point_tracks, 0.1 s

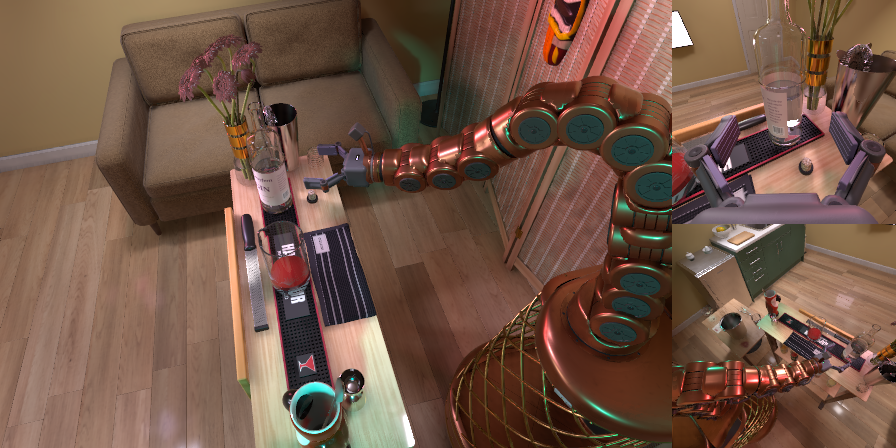R -54 -128 976, -95 -6 31, 25 -76 60, 96. Camera 1780, -6 -63 -78
0: (363.2, 166.0, 0.939)
1: (302.9, 183.4, 0.941)
2: (317.7, 147.6, 1.011)

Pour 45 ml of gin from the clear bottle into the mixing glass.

0: (357.9, 168.8, 0.951)
1: (297.8, 184.2, 0.951)
2: (313.1, 148.5, 1.020)
